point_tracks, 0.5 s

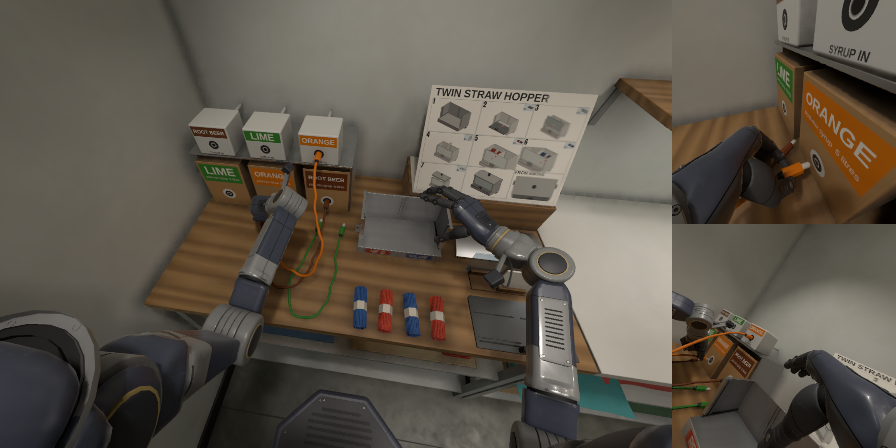R 233 -15 621, -50 0 86, -34 -92 -20, 96, tips 15 -12 123, 21 106 124, 4 106 125, -13 107 122, -28 104 102. L -208 -53 837, 8 11 99, 99 11 -9, 4, tips 15 -33 124, 16 -60 125, 7 -45 63, -10 -43 56, -22 -42 51. Base. Camera 675, 0 -63 -77
0: (480.3, 215.6, 0.518)
1: (437.4, 238.3, 0.633)
2: (424.7, 194.2, 0.610)
3: (0.015, -0.012, 0.123)
4: (0.021, 0.106, 0.124)
5: (0.004, 0.106, 0.125)
6: (-0.013, 0.107, 0.122)
7: (-0.028, 0.104, 0.102)
10: (257.7, 199.4, 0.718)
11: (275.1, 207.2, 0.836)
12: (267.9, 206.4, 0.838)
13: (0.015, -0.033, 0.124)
14: (0.016, -0.060, 0.125)
15: (0.007, -0.045, 0.063)
16: (-0.010, -0.043, 0.056)
17: (-0.022, -0.042, 0.051)
base: (0.000, 0.000, 0.000)

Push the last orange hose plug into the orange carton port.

10: (259.8, 195.2, 0.725)
11: (276.1, 203.5, 0.843)
12: (270.3, 202.8, 0.845)
13: (0.017, -0.052, 0.117)
14: (0.019, -0.042, 0.118)
16: (-0.010, -0.042, 0.056)
17: (-0.021, -0.041, 0.051)
